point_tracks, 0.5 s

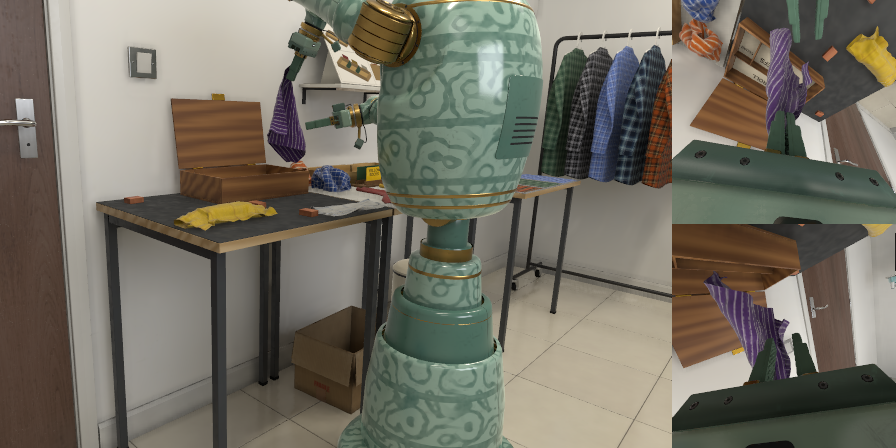R -78 -292 1548, -98 21 0, 5 23 -97, 24. L -131 -438 1548, -43 84 33, -32 20 -93, 2. Base. Camera 1094, 4 -97 -22
0: (348.3, 116.2, 1.549)
1: (308.6, 124.2, 1.570)
2: (308.6, 124.8, 1.527)
10: (307.5, 36.4, 1.508)
11: (289.1, 74.9, 1.538)
12: (292.0, 75.4, 1.558)
base: (0.000, 0.000, 0.000)

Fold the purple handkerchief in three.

0: (339.5, 118.7, 1.545)
1: (300.0, 125.6, 1.569)
2: (299.2, 126.2, 1.526)
10: (307.5, 36.4, 1.508)
11: (289.0, 74.9, 1.537)
12: (292.1, 75.4, 1.558)
